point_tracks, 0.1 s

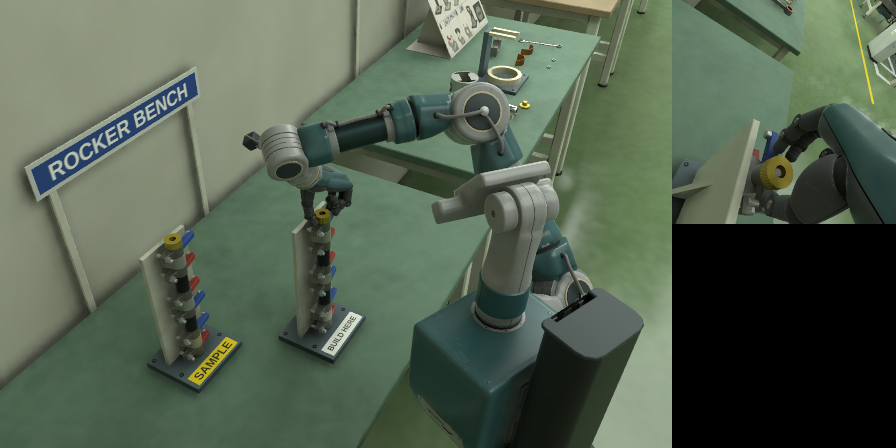R -25 -19 1227, 1 78 63, 67 -47 58, 38, tips 15 21 124, 24 74 125, 6 73 125, -10 40 66, -21 39 60. Base. Camera 1825, 0 -78 -63
0: (320.7, 160.5, 1.152)
1: (311.9, 220.1, 1.210)
2: (332.2, 206.2, 1.243)
3: (0.015, 0.021, 0.124)
4: (0.024, 0.074, 0.125)
5: (0.006, 0.073, 0.125)
6: (-0.010, 0.040, 0.066)
7: (-0.021, 0.039, 0.060)
base: (0.000, 0.000, 0.000)

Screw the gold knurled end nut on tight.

0: (321.6, 154.9, 1.144)
1: (310.5, 216.6, 1.199)
2: (335.0, 199.9, 1.239)
3: (0.015, 0.013, 0.124)
4: (0.024, 0.080, 0.125)
5: (0.006, 0.081, 0.125)
7: (-0.021, 0.039, 0.059)
